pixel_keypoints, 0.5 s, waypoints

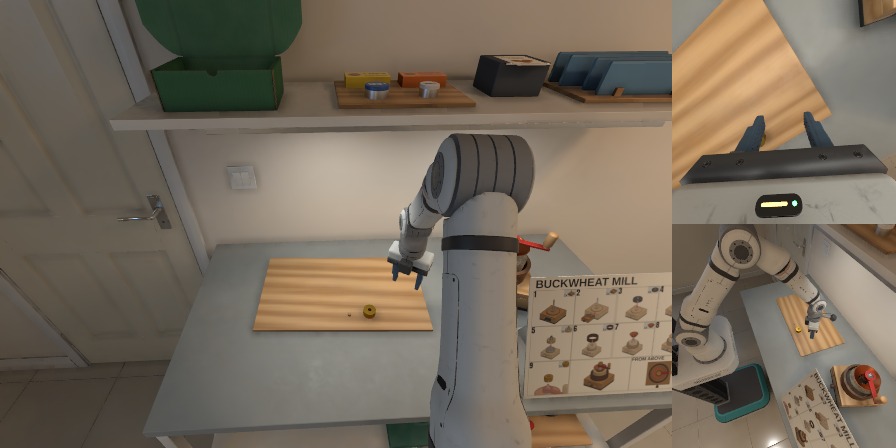R 203 163 878, 5 75 66, 86 30 -41, 56. Base. Camera 784, 0 -79 -61

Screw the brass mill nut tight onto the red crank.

R536568507519606491548615507 B500500500
